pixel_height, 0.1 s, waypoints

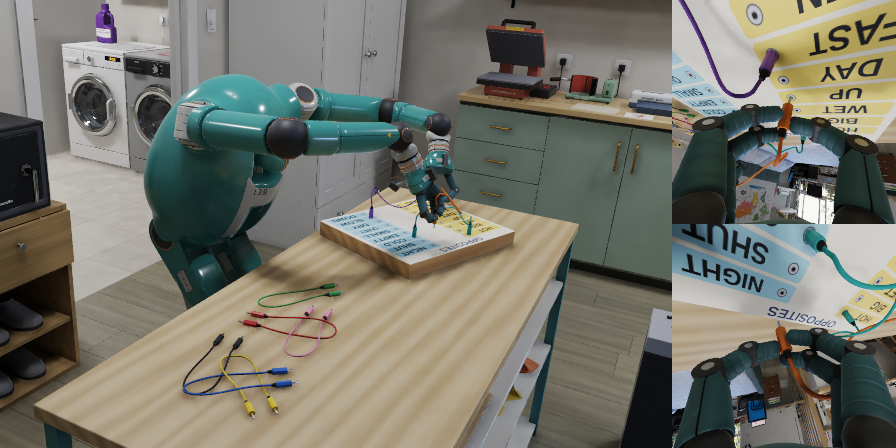R 289 579 1611, 50 87 -2, 36 -19 91, 1, tips 0 -12 130, 12 10 132, -12 2 128. L 325 608 1822, 1 83 -56, 94 18 29, 3, tips 0 13 130, 12 -9 131, -12 -4 129. Base. Camera 705, 2 35 94, 100 -6 0

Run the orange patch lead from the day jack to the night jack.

R435229095500497497499t500505497i500492496m500500500 L438202096500500500497t500497499i500507496m500500500 B500500500
